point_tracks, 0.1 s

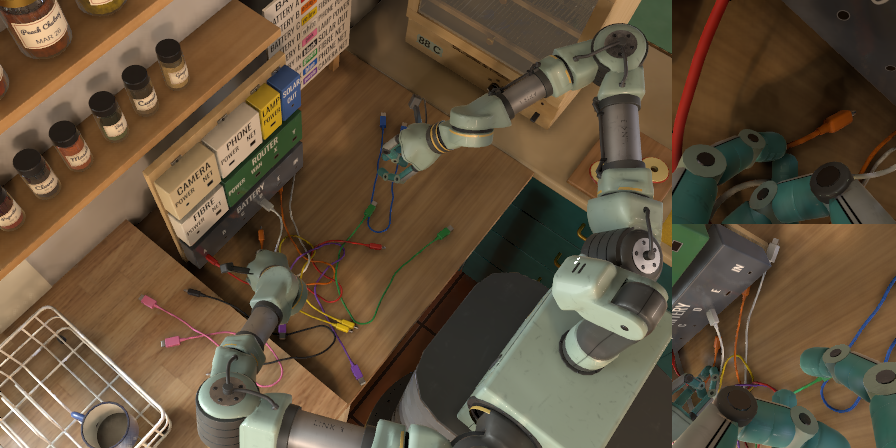R 96 -132 1372, -64 20 74, 73 46 50, 31, tips 0 28 103, 18 10 147, -18 11 147. L -162 80 1430, -26 -19 95, -28 -92 -26, 13, tips 0 -27 98, 7 -3 145, -9 -4 146. Base. Camera 1333, 2 -45 -89
0: (423.7, 143.2, 1.283)
1: (372.7, 153.4, 1.359)
2: (389.6, 165.9, 1.385)
3: (0.000, 0.028, 0.103)
4: (0.018, 0.010, 0.147)
5: (-0.018, 0.011, 0.147)
10: (269.9, 274.2, 1.317)
11: (258.2, 252.8, 1.426)
12: (263.0, 266.8, 1.435)
13: (0.000, -0.027, 0.098)
14: (0.007, -0.003, 0.145)
15: (-0.009, -0.004, 0.146)
base: (0.000, 0.000, 0.000)

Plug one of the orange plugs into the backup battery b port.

3: (0.000, 0.028, 0.102)
4: (0.018, 0.010, 0.146)
5: (-0.017, 0.011, 0.147)
10: (270.0, 274.4, 1.317)
11: (257.8, 251.6, 1.425)
12: (263.5, 268.2, 1.435)
13: (0.000, -0.026, 0.098)
14: (0.012, -0.007, 0.146)
15: (-0.012, -0.006, 0.146)
